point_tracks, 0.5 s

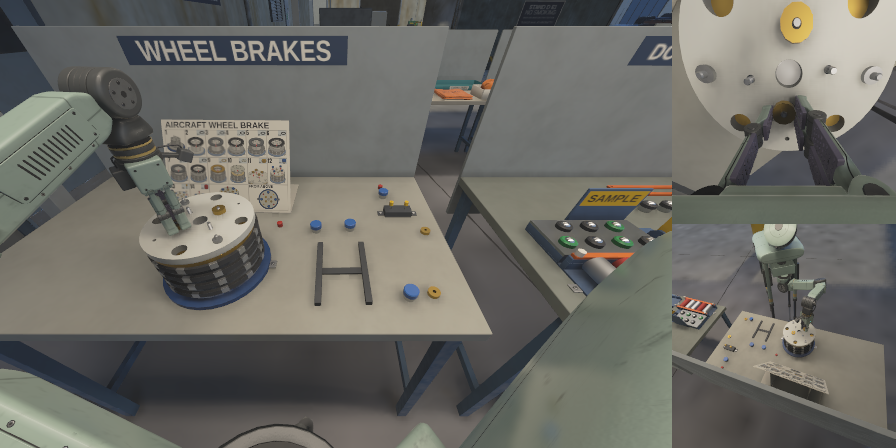R -350 -8 519, 0 77 64, 70 46 -54, 27. Base. Head -34 40. Camera 509, 0 -77 -64
0: (144.6, 168.4, 0.442)
1: (169.3, 214.3, 0.532)
2: (176.6, 224.1, 0.506)
base: (0.000, 0.000, 0.000)
head: (-0.599, 0.699)

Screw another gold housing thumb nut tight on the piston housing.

0: (145.3, 167.6, 0.442)
1: (180.9, 212.9, 0.534)
2: (165.3, 224.3, 0.504)
head: (-0.598, 0.699)
